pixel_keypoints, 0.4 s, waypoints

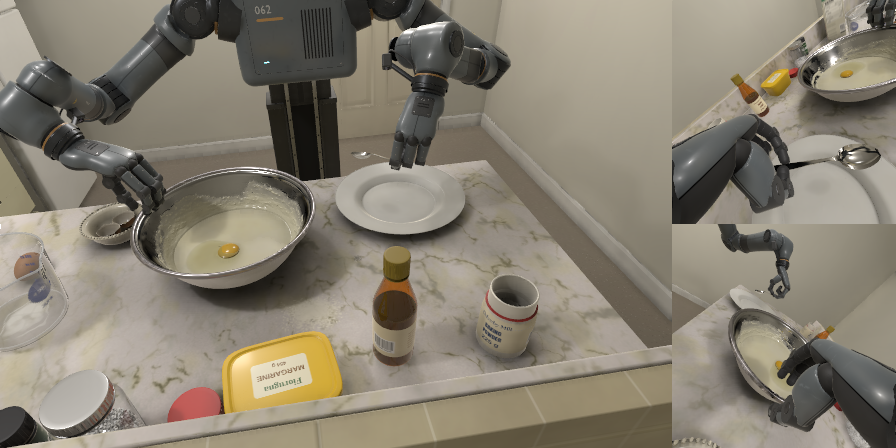R -344 -41 745, 26 79 56, 95 -9 -31, 36, tips 17 21 123, 26 73 124, 6 74 125, -15 74 121. L 124 -109 790, -7 75 66, 27 -62 73, 0, tips 17 -34 108, 24 -51 109, 6 -45 66, -13 -41 59. Camera 519, -6 -79 -61

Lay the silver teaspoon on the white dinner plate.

R238318448267422455295415451t500500500i500500500m500500500r500500500 L595378565580449562579458564t502496498i500503498m500500499r500500500
